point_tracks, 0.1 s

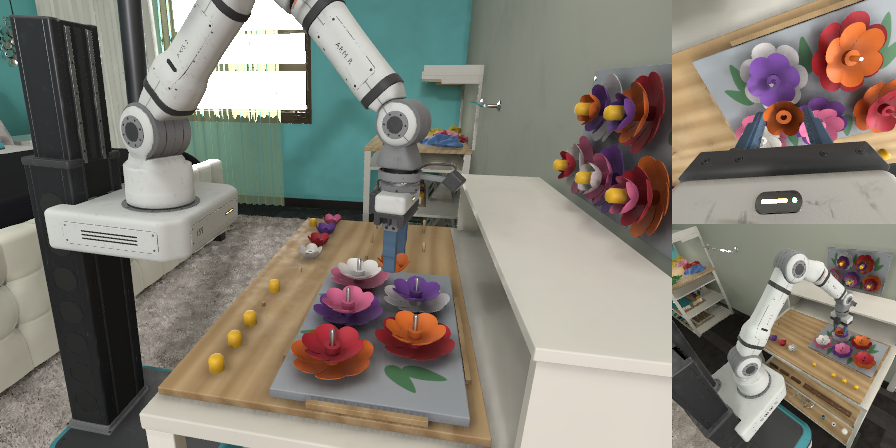R 99 58 697, -2 95 32, -38 29 -88, 53. Base. Camera 1148, 1 -95 -32
0: (398.1, 188.1, 0.658)
1: (398.8, 249.4, 0.729)
2: (387.6, 265.0, 0.665)
base: (0.000, 0.000, 0.000)

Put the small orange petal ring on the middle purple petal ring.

0: (419.5, 190.7, 0.658)
1: (418.5, 252.7, 0.724)
2: (409.6, 266.8, 0.667)
